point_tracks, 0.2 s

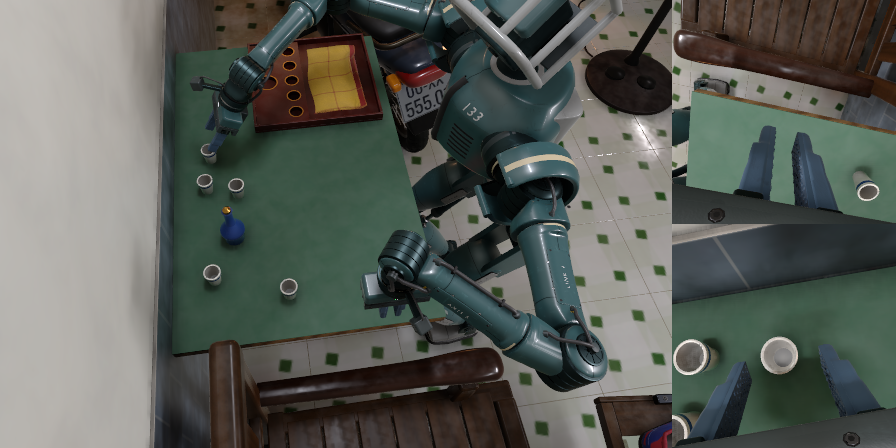R -300 -212 1272, -52 52 67, -21 -84 49, 58. L 98 155 953, -1 52 85, -99 12 -8, 16. Base. Camera 1067, 1 -51 -86
0: (230.1, 101.5, 1.191)
1: (212.5, 147.8, 1.253)
2: (209.4, 123.1, 1.291)
10: (396.4, 280.3, 0.850)
11: (379.4, 309.9, 0.951)
12: (398.9, 307.3, 0.954)
base: (0.000, 0.000, 0.000)

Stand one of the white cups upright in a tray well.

0: (228.4, 107.8, 1.200)
1: (211.1, 153.5, 1.261)
2: (208.0, 128.8, 1.300)
10: (396.4, 280.4, 0.850)
11: (379.4, 310.0, 0.951)
12: (398.9, 307.4, 0.954)
